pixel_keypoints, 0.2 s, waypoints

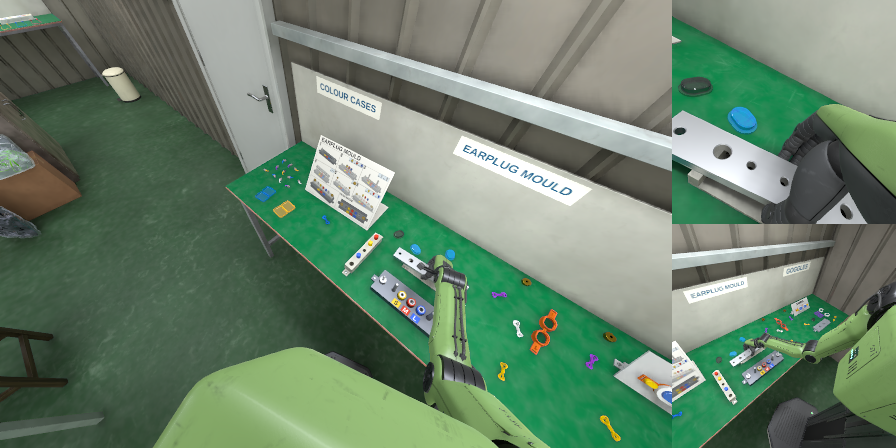R 351 179 860, -15 46 87, 63 -63 45, 46, tips 15 15 124, 21 76 125, 4 77 125, -12 77 122. Base. Camera 832, 0 -58 -81

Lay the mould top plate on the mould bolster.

R608553500587575503592561497t501503500i500499500m500496500r499494500
